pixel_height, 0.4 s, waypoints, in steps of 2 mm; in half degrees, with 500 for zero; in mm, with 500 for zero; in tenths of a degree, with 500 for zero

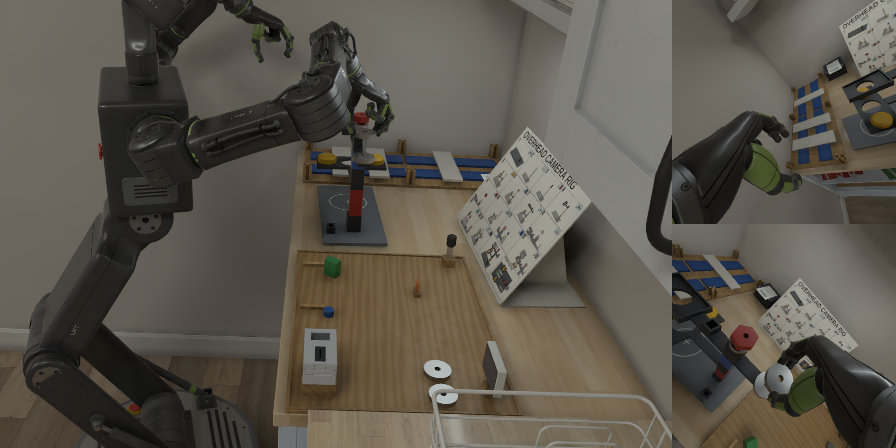R 91 478 1384, -2 100 0, 94 2 33, 42, tips 16 18 124, 24 75 125, 7 76 125, -10 43 56, -22 42 51. L -146 420 1789, 16 99 7, -92 17 -35, 60, tips 15 -10 124, 24 -84 126, 6 -85 126, -10 -40 66, -21 -39 59. Base. Camera 1667, 3 46 89, 100 -5 0

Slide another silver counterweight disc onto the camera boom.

R365133589500500499486t501523495i498488498m500489497r500500500l500500500 L273054623500500500501t500500500i500500500m500499500r500500500l500500499 B500500500
